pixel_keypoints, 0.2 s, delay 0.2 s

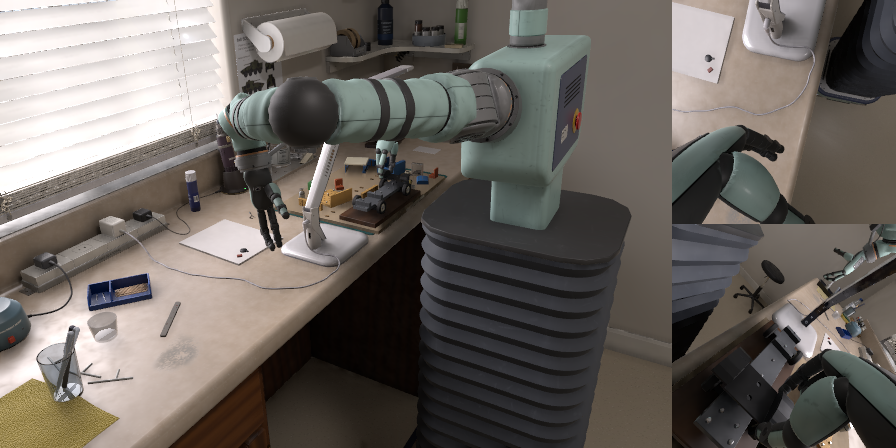R 133 -137 1516, 2 90 44, -56 37 -74, 22, tips 13 16 104, 12 63 105, 5 38 54. L -98 9 1012, 41 81 -41, 24 -53 -81, 81, tips 13 10 103, 18 -89 104, 3 -90 105. Base. Camera 612, -4 -90 -43

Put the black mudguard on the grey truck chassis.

R550361504551424500546429507t500507499i501493499m500500500 L420428500 B500500500
